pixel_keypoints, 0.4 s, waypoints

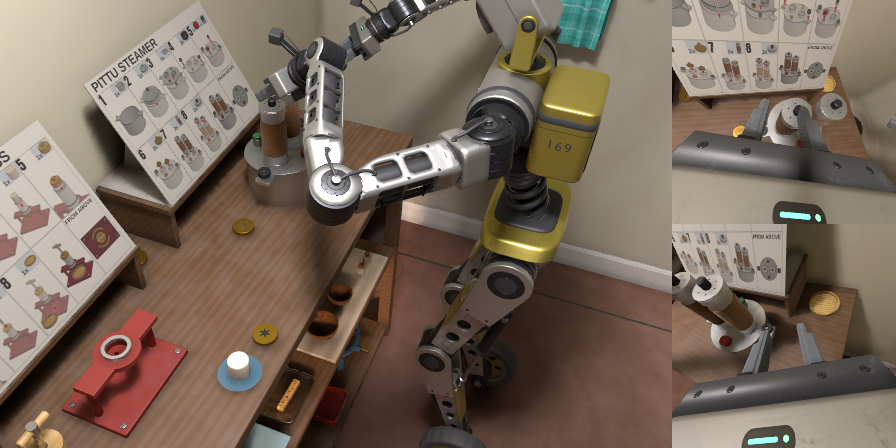R -9 -401 1624, -80 50 33, -12 -67 73, 36. L -139 -280 1387, -59 14 80, 65 -51 56, 40. Base. Camera 1051, 1 -74 -68

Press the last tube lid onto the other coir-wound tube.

R535212500497265500494248500 L451318453431326462399360440
